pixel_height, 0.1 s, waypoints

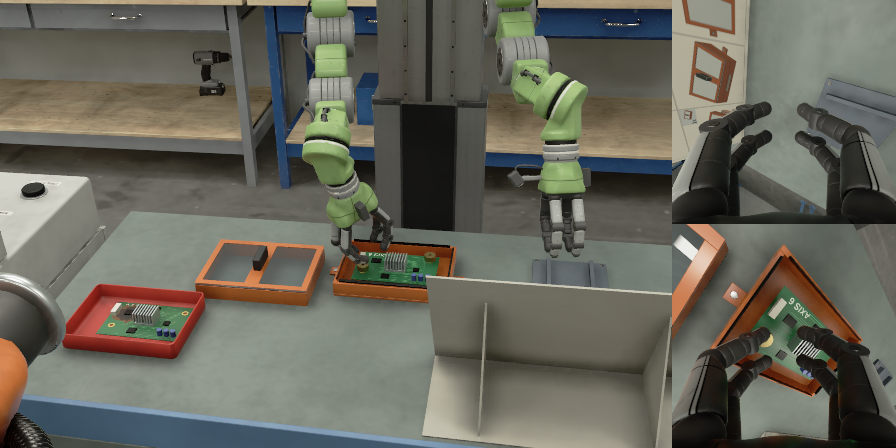R 20 844 1359, 27 95 17, 82 -32 47, 28, tips 18 -22 146, 18 22 147, -18 22 147, -18 -22 146. L 353 777 1225, 0 93 -37, 1 37 93, 27, tips 18 21 146, 18 -21 147, -18 -21 147, -18 21 146. Base. Camera 917, -3 50 86, 100 5 0

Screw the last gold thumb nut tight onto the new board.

R368246073490470494499t500500500i500500500m500500500r500501500 L561246140500500500499t500499500i500500499m500500500r500500500 B500500500
